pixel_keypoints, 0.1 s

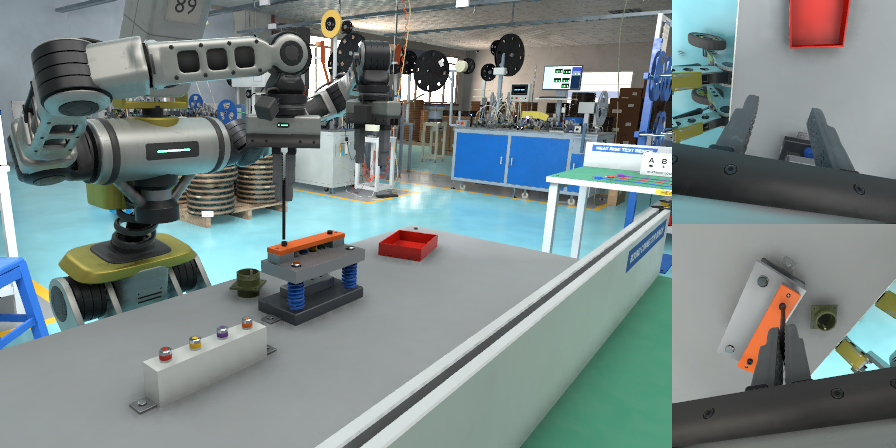R -82 -49 805, -3 97 24, -100 -2 -4, 5. L 75 -139 1090, -2 97 23, 76 17 -63, 50. Base. Camera 1143, 2 -97 -24

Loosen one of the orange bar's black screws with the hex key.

R449337501454453494444451506 L536316500 B500500500
